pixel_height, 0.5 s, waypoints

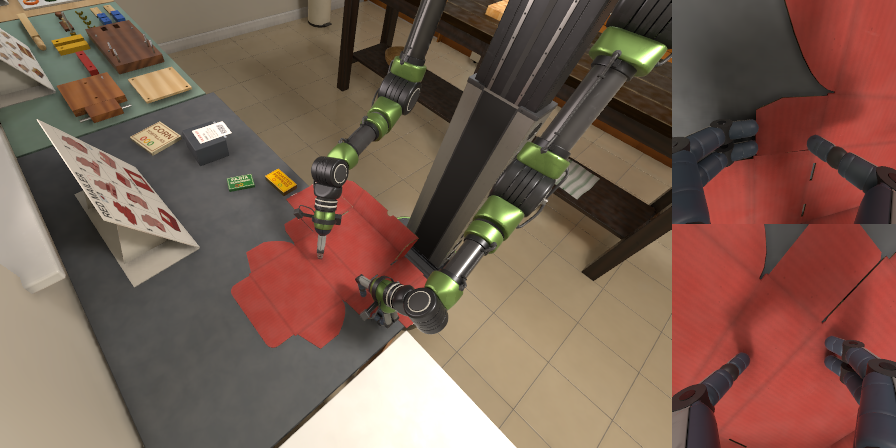R 28 846 560, 0 100 0, 9 0 100, 81, tips 0 -47 145, 12 52 146, -12 52 146. L 160 852 369, -17 97 20, -62 -26 74, 47, tips 0 31 130, 12 -33 131, -12 -33 131. Base. Camera 864, 7 80 59, 100 -8 0

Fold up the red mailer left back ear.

R321242009500500499506t500494500i500499501m500500501 L368295043500500500497t500500500i500504500m500504499
